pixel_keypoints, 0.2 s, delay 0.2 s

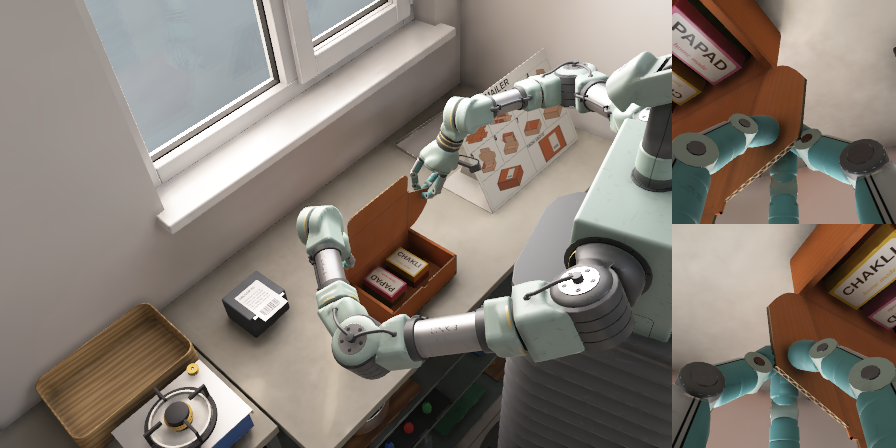R 217 -86 1622, -30 67 68, -62 41 -68, 4, tips 0 -9 148, 12 5 148, -6 4 147. L -3 88 1487, 12 35 93, -73 66 -16, 4, tips 0 8 148, 13 -5 148, -7 -4 147. Base. Camera 1291, -13 -70 -70

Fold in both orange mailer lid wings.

R607401491589454489585455494t500514491i479491487m517490488 L499531497504561497508551497t500485491i480509489m516509489 B500500500
